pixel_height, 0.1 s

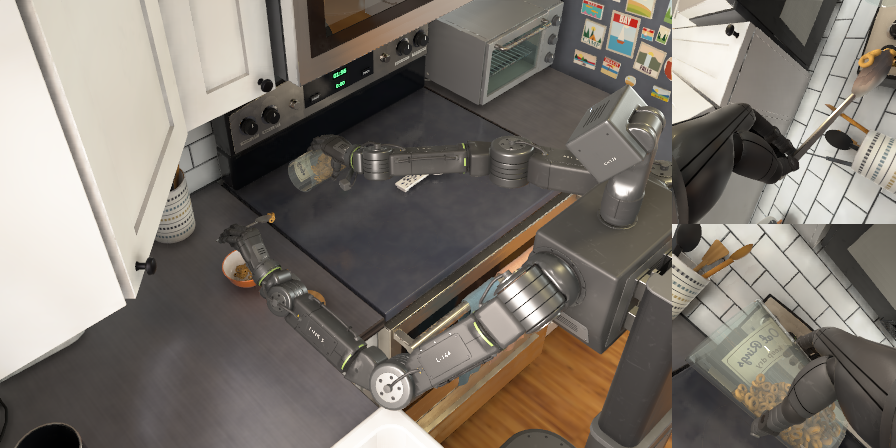R -82 1105 1413, -37 82 43, -59 -57 57, 76, tips 13 -6 104, 17 84 105, 3 82 107, -11 83 103, -23 89 85. L -283 1099 1152, -82 22 53, -6 89 -46, 0, tips 13 -32 104, 18 -43 106, 4 -42 104, -11 -40 101, -23 -40 92. Camera 1293, -3 68 73, 100 4 0

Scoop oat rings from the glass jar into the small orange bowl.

R322162189500500500485t502550496i500474502m501476496r500498500 L245210229514511515500t502476489i497520490m500503498r501505497l500500500
